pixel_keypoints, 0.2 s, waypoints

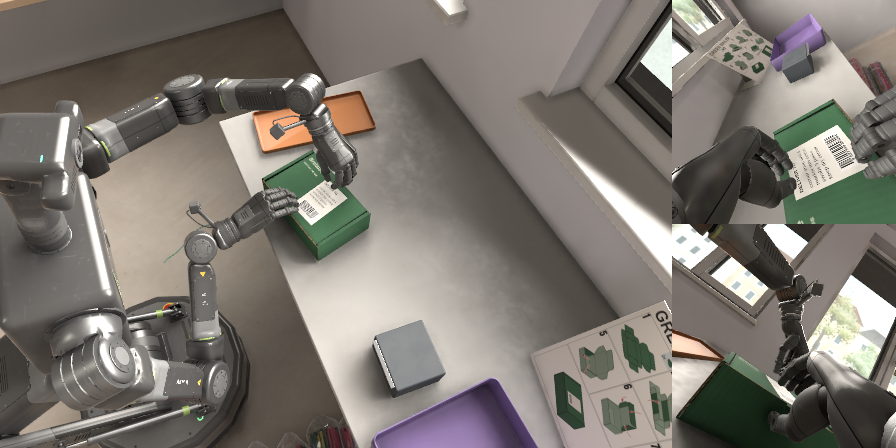R -124 -46 1154, 67 -8 74, 51 -67 -54, 37, tips 15 21 125, 21 72 125, 3 73 125, -12 73 122, -27 75 110. L -10 -105 1154, -4 52 85, -71 -62 34, 10, tips 15 -34 125, 21 -59 125, 4 -59 125, -12 -59 121, -28 -62 109. Base. Camera 1817, 1 -50 -87

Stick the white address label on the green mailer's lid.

R403480495439486494448465497t500499500i500501500m500500500l500500500 L495392493489432496499446494t500500500i500500500m500501500r500500500l500500500 B500500500
